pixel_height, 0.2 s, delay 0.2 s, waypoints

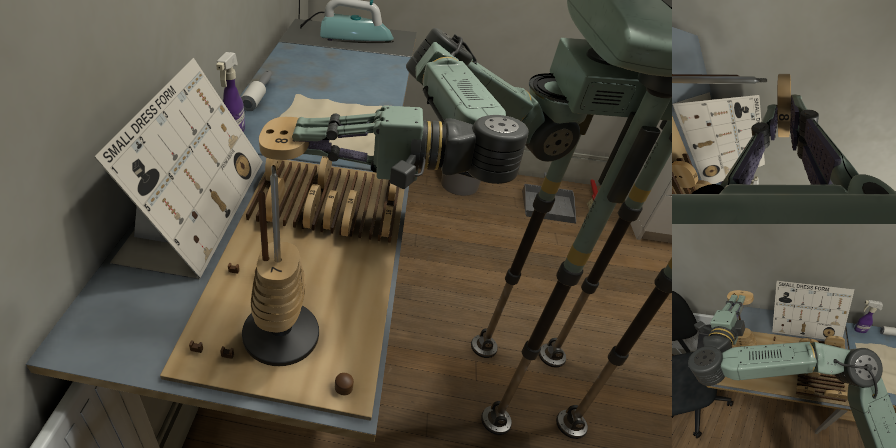R -21 361 591, -99 4 11, -4 -100 1, 14. Base. Camera 756, 3 65 76, 100 -4 0

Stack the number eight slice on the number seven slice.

R297158384501499505486 B500500500
